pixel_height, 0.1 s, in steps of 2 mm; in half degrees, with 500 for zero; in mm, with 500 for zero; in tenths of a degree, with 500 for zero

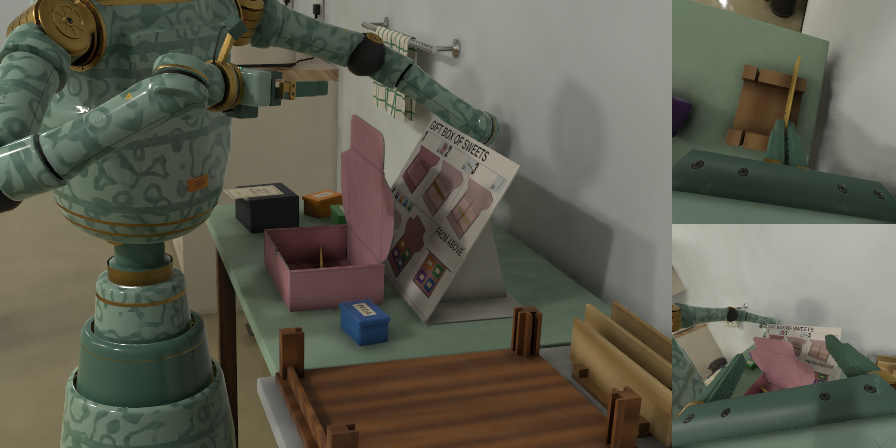R -65 227 1407, 66 9 75, 75 -2 -66, 110. L 288 600 2118, -11 88 46, 97 -1 25, 2. Base. Camera 1412, 0 30 95, 100 -1 0

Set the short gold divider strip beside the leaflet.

R289083593 L457197406499500500498 B500500500
